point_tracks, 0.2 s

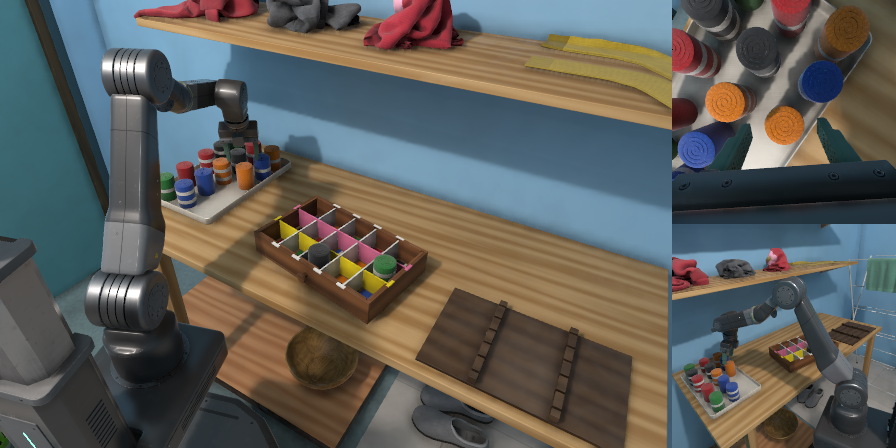R -289 -211 1375, -4 63 78, 99 -6 10, 74. Base. Camera 768, 1 -80 -60
0: (236.6, 124.3, 1.282)
1: (226.5, 155.9, 1.371)
2: (257.1, 154.6, 1.380)
base: (0.000, 0.000, 0.000)

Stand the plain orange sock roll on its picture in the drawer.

0: (236.7, 127.1, 1.286)
1: (226.6, 158.4, 1.375)
2: (257.1, 157.1, 1.384)
